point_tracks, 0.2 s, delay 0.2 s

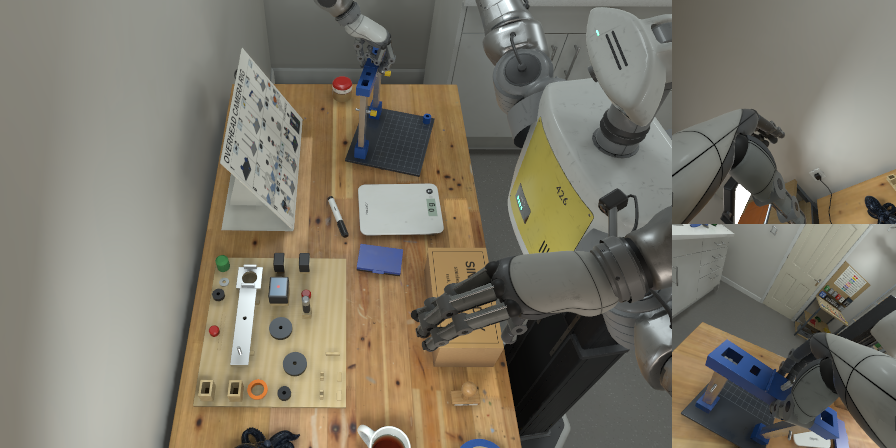R 98 -421 1498, 1 59 80, 96 22 -18, 30, tips 15 26 134, 26 72 136, 7 72 135, -11 47 60. L 146 110 625, -47 61 64, 86 17 48, 104, tips 9 10 133, 25 -112 135, 6 -113 135, -11 -113 131. Base. Camera 1229, 0 -59 -81
0: (374.2, 22.9, 1.402)
1: (363.1, 61.4, 1.502)
2: (381.5, 64.5, 1.494)
3: (0.015, 0.026, 0.134)
4: (0.026, 0.072, 0.136)
5: (0.007, 0.072, 0.135)
6: (-0.011, 0.047, 0.060)
10: (546.0, 261.7, 0.548)
11: (508.5, 327.7, 0.655)
12: (424.0, 318.4, 0.595)
13: (0.009, 0.010, 0.133)
14: (0.025, -0.112, 0.135)
15: (0.006, -0.113, 0.135)
16: (-0.011, -0.113, 0.131)
base: (0.000, 0.000, 0.000)

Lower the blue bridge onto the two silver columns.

0: (374.2, 26.4, 1.409)
1: (365.8, 64.8, 1.509)
2: (378.8, 67.0, 1.503)
3: (0.017, 0.057, 0.124)
4: (0.024, 0.054, 0.130)
5: (0.006, 0.059, 0.130)
6: (-0.011, 0.046, 0.060)
10: (546.1, 261.9, 0.548)
11: (508.5, 327.7, 0.655)
12: (424.0, 318.4, 0.595)
